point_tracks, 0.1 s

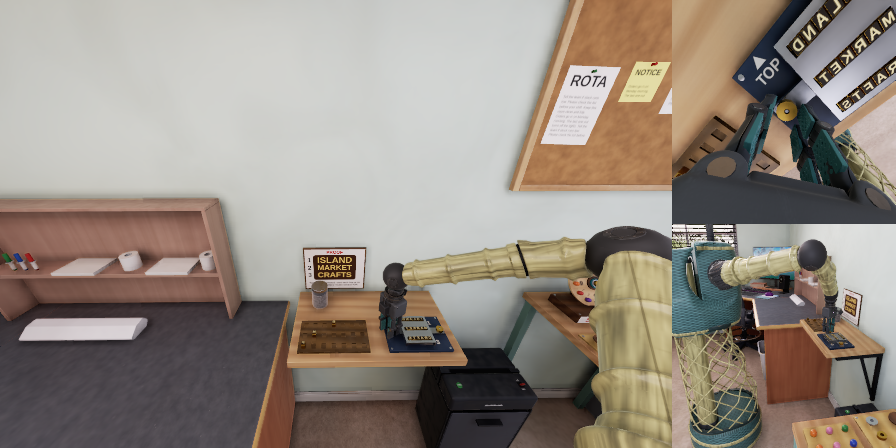R 197 380 821, 0 91 40, 48 35 -80, 31. Base. Camera 727, 0 -91 -41
0: (391.9, 301.4, 0.773)
1: (384.1, 321.8, 0.841)
2: (393.5, 331.8, 0.801)
base: (0.000, 0.000, 0.000)

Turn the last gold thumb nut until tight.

0: (393.3, 302.2, 0.768)
1: (383.4, 324.2, 0.831)
2: (396.4, 331.0, 0.803)
